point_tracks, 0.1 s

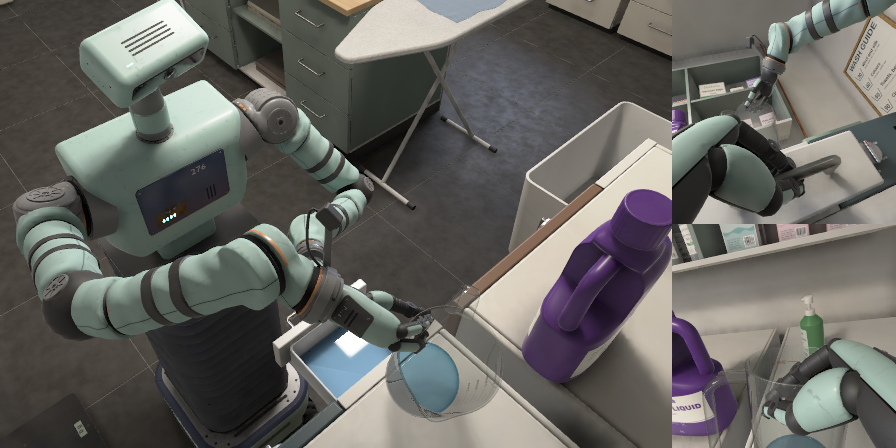R 99 110 648, 72 7 69, 50 64 -58, 0, tips 15 35 104, 17 45 105, 2 43 104. L -47 151 957, -1 92 -38, -27 37 89, 0, tips 13 -34 103, 17 -40 104, 5 -36 101. Camera 1954, 0 -66 -75
0: (347.5, 322.5, 0.565)
1: (414.6, 310.5, 0.653)
2: (424.6, 323.2, 0.642)
3: (0.015, 0.035, 0.104)
4: (0.017, 0.045, 0.105)
5: (0.002, 0.043, 0.104)
10: (310.0, 245.1, 1.003)
11: (306.8, 311.3, 0.966)
12: (309.4, 308.7, 0.948)
13: (0.013, -0.034, 0.103)
14: (0.017, -0.040, 0.104)
15: (0.005, -0.036, 0.101)

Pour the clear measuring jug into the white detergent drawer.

0: (355.2, 326.6, 0.565)
1: (421.9, 326.5, 0.651)
2: (431.4, 339.1, 0.638)
3: (0.020, 0.070, 0.081)
4: (0.015, 0.019, 0.090)
5: (0.003, 0.038, 0.101)
10: (310.1, 243.1, 1.001)
11: (306.8, 309.4, 0.965)
12: (309.4, 306.8, 0.947)
13: (0.018, -0.067, 0.082)
14: (0.015, -0.019, 0.090)
15: (0.004, -0.033, 0.099)
